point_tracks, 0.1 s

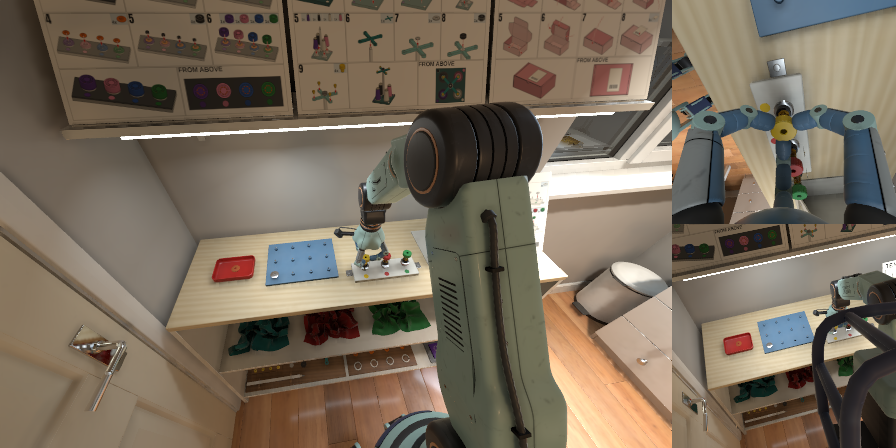R 96 116 771, -1 74 67, 54 -56 63, 22, tips 0 -19 132, 17 9 132, -17 9 131. Base. Head -25 42. Camera 666, 0 -74 -67
0: (368.3, 232.1, 0.691)
1: (361.5, 262.8, 0.758)
2: (367.3, 254.4, 0.784)
3: (0.000, -0.019, 0.132)
4: (0.017, 0.009, 0.132)
5: (-0.017, 0.009, 0.131)
base: (0.000, 0.000, 0.000)
head: (-0.435, 0.732)

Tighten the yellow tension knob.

0: (368.2, 232.2, 0.690)
1: (361.1, 260.2, 0.766)
2: (367.8, 256.8, 0.776)
3: (0.000, -0.015, 0.129)
4: (0.008, 0.006, 0.127)
5: (-0.010, 0.005, 0.127)
